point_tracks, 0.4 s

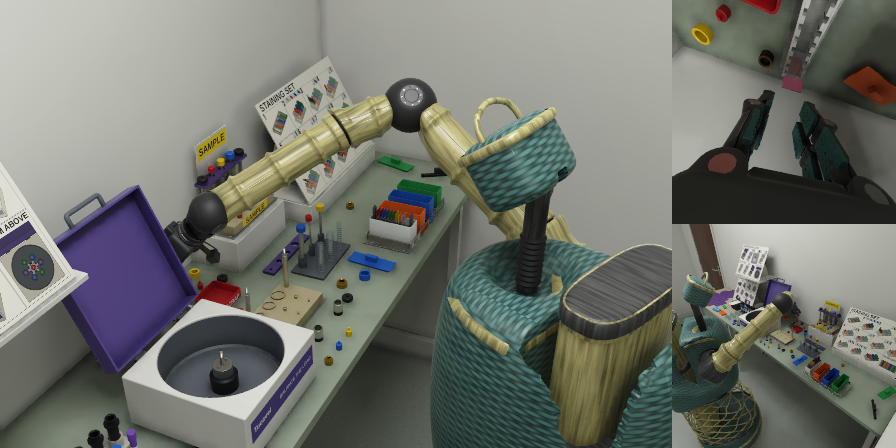R -396 102 1789, -58 54 61, -38 49 -79, 36. Base. Camera 1922, -2 -86 -52
0: (183.9, 240.2, 1.716)
1: (166.3, 261.8, 1.812)
2: (152.5, 275.1, 1.767)
base: (0.000, 0.000, 0.000)

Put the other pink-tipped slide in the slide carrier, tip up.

0: (184.6, 246.7, 1.725)
1: (167.1, 267.9, 1.821)
2: (153.3, 281.2, 1.776)
